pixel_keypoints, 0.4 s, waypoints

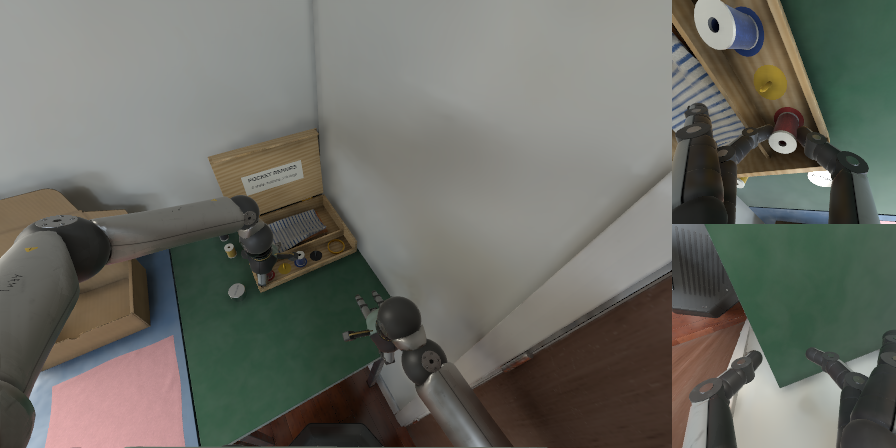R 106 283 709, -3 49 87, -25 -85 47, 50, tips 0 -35 145, 23 103 129, 0 33 146, -23 102 129. L -211 141 863, -11 47 88, -5 88 -48, 23, tips 0 22 144, 23 -89 140, 0 -18 146, -23 -87 141. Base. Head 0 49. Camera 791, 0 -65 -76

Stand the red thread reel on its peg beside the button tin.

R550654500544685503537647498t500500500i500500501m500500500r500500500 L426545500429574504432560497t500498499i500499499m500503500r500499499 B500500500 E499500
